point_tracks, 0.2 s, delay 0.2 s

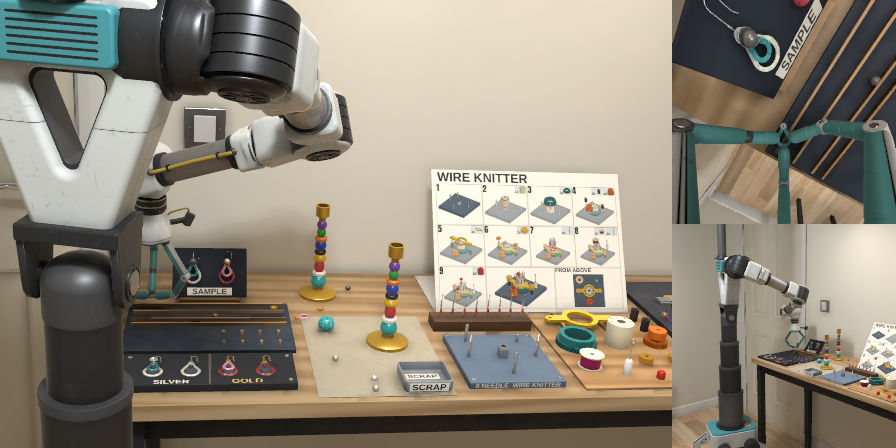R -362 161 1616, -7 92 38, 14 39 -91, 14, tips 0 -13 167, 12 7 167, -11 6 167. Base. Camera 720, 7 -94 -33
0: (150.0, 249.2, 1.570)
1: (151.3, 300.8, 1.631)
2: (150.1, 309.1, 1.600)
3: (0.000, -0.013, 0.167)
4: (0.012, 0.007, 0.167)
5: (-0.011, 0.006, 0.167)
base: (0.000, 0.000, 0.000)

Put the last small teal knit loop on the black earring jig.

0: (166.0, 267.4, 1.476)
1: (162.8, 324.0, 1.527)
2: (166.9, 328.9, 1.511)
3: (0.000, -0.010, 0.165)
4: (0.009, 0.005, 0.165)
5: (-0.008, 0.004, 0.165)
